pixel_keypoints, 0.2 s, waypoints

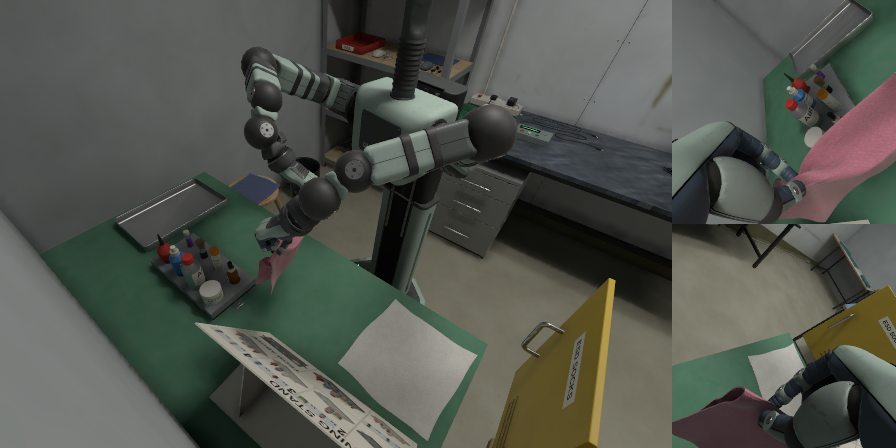R -69 -50 803, -4 73 68, 95 23 -19, 0, tips 13 31 103, 15 44 104, 5 38 53, -9 36 47. L -122 57 687, -3 73 69, 96 22 -19, 0, tips 13 -37 102, 14 -50 104, 5 -38 52, -8 -36 47. Base. Camera 801, 4 -73 -68

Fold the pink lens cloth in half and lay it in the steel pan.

R470405500467467500475469500t501509497i501493497m500500500r500500500 L436474499446541499437537499t501495498i500505499m500500500r500500500 B500500500
